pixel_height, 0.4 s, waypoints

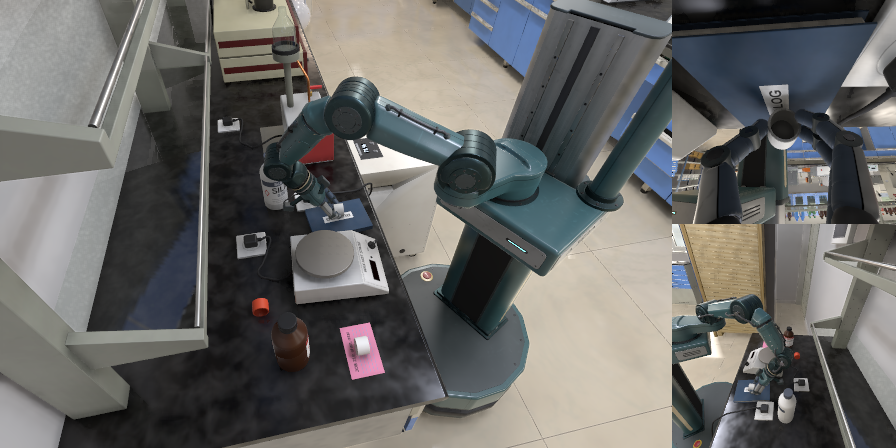R 1 725 727, 55 82 16, -28 0 96, 25, tips 0 -21 122, 10 17 123, -10 19 123. Camera 765, 0 73 68, 100 -1 0

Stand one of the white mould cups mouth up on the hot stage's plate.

R331197094490496503498t500501500i500500500m500497499
